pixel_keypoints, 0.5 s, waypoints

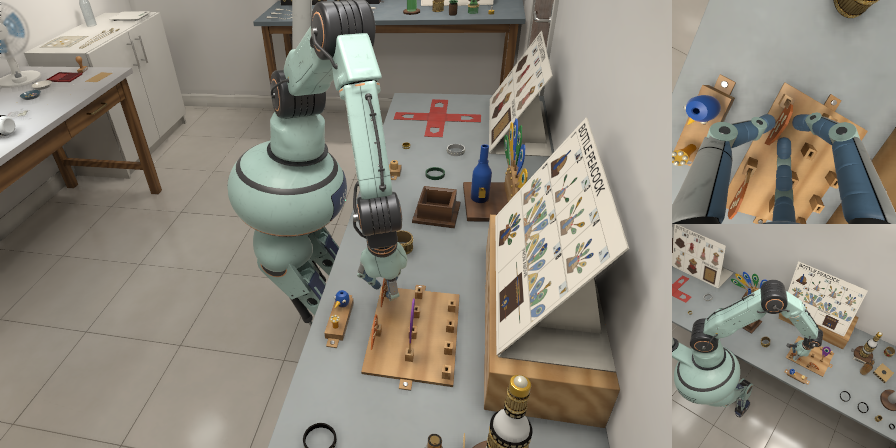R 111 135 1164, 12 61 78, 97 8 -22, 25, tips 0 -20 147, 17 10 146, -18 10 147. Base. Camera 1650, -8 -80 -59

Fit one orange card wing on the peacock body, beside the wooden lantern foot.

R545545499541589498554591501t500509500i492496500m508495499
